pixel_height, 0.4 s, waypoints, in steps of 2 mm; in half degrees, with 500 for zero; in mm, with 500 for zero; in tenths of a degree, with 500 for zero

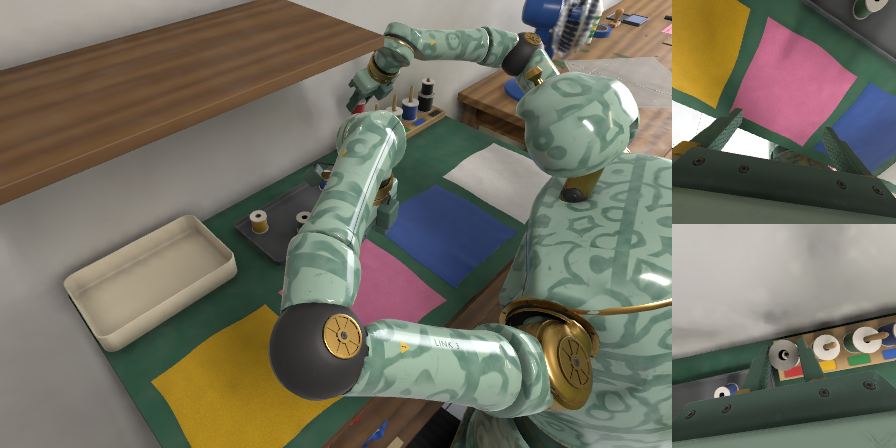R 52 534 992, -37 84 40, 73 0 69, 35. L 45 530 494, 0 100 0, 53 0 85, 110. Base. Camera 1480, 0 69 72, 100 0 0

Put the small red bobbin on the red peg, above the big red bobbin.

R357106468500500500496 L364248475 B500500500
